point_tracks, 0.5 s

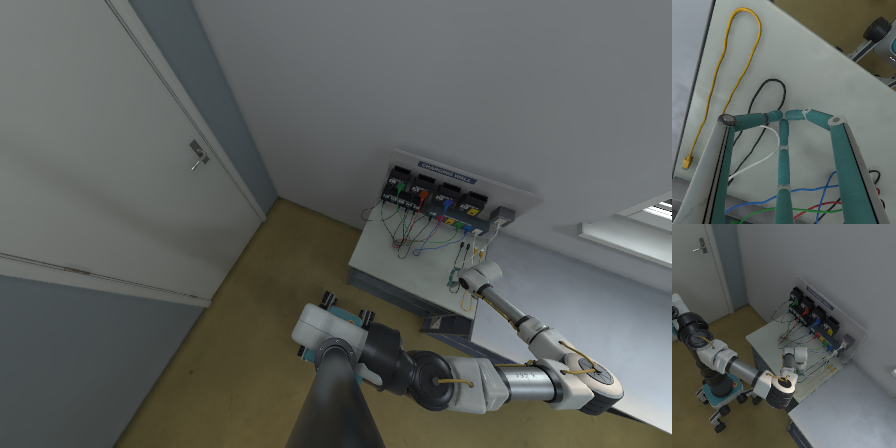R 575 287 1114, 3 36 93, -91 -38 18, 4, tips 0 -8 200, 7 4 199, -7 4 200. Base. Camera 1937, -1 -42 -91
0: (462.6, 277.4, 1.003)
1: (452.9, 281.6, 1.112)
2: (448.2, 279.6, 1.116)
3: (0.000, -0.008, 0.200)
4: (0.007, 0.004, 0.199)
5: (-0.007, 0.004, 0.200)
base: (0.000, 0.000, 0.000)

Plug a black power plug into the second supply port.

0: (461.3, 278.8, 1.024)
1: (451.9, 282.8, 1.134)
2: (447.3, 280.9, 1.138)
5: (-0.008, 0.004, 0.200)
